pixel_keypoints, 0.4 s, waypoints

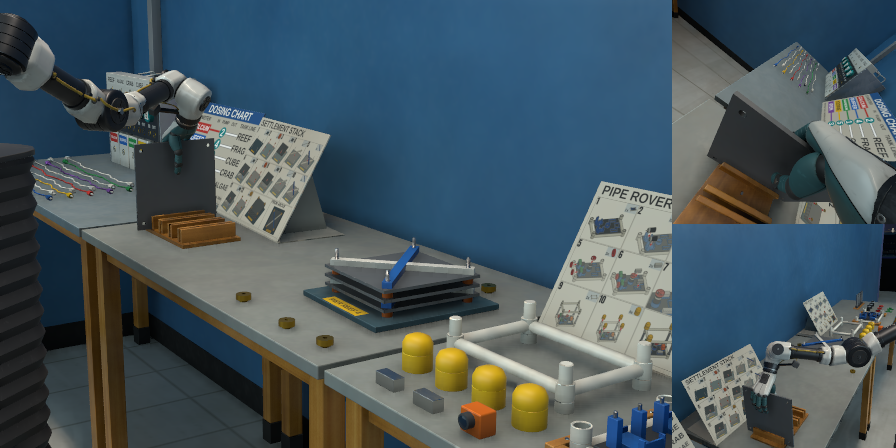R -424 -147 2674, 0 97 22, -54 -19 82, 21, tips 15 29 125, 21 65 126, 4 65 125, -13 65 122, -27 67 109. Base. Camera 615, 0 -98 -22

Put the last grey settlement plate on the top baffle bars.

R337348500341416503337415497t500511500i500489500m500491500r500491500l500491500 B500500500
